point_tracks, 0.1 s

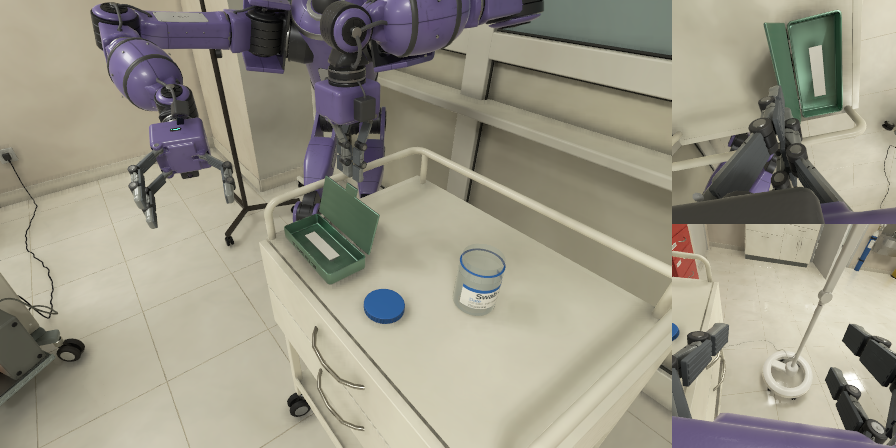R -237 -31 633, 29 79 -53, -95 21 -21, 116. L 25 -109 763, 4 81 59, -84 35 -43, 0. Camera 1259, -4 -81 -59
0: (181.6, 151.8, 0.697)
1: (230.4, 195.6, 0.647)
2: (143.1, 212.2, 0.618)
10: (346.6, 106.3, 0.693)
11: (343.6, 168.5, 0.759)
12: (352.0, 165.6, 0.767)

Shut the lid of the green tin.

0: (181.5, 151.9, 0.697)
1: (230.5, 195.7, 0.647)
2: (142.9, 212.3, 0.618)
10: (361.9, 109.7, 0.715)
11: (357.8, 169.8, 0.781)
12: (366.0, 166.8, 0.790)
